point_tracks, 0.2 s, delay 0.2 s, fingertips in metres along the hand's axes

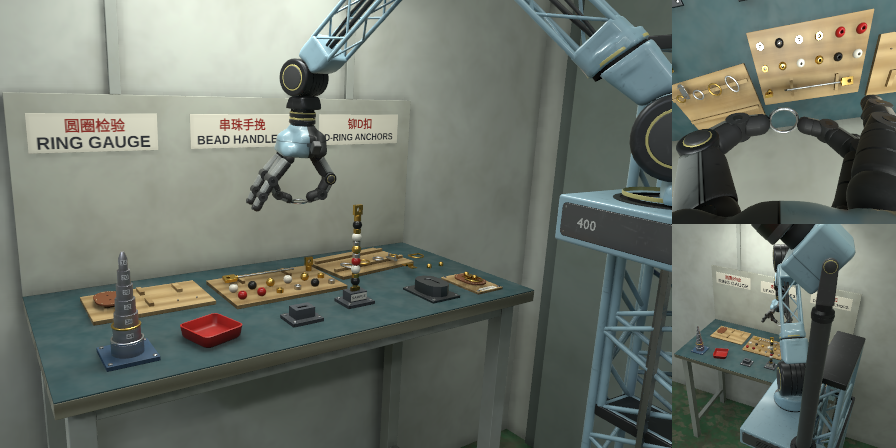R -86 -54 1343, -6 96 26, -94 4 -35, 33, tips 0 -30 158, 30 106 171, 0 27 160, -30 105 171. Base. Camera 1257, 3 -97 -22
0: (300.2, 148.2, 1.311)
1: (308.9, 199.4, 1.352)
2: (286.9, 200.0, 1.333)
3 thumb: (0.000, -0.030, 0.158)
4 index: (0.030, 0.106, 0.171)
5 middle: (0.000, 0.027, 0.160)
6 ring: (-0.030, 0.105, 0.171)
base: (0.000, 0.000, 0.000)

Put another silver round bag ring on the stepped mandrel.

0: (273.6, 144.7, 1.217)
1: (279.6, 199.4, 1.259)
2: (262.6, 200.2, 1.243)
3 thumb: (0.000, -0.027, 0.157)
5 middle: (0.000, 0.023, 0.159)
6 ring: (-0.030, 0.106, 0.171)
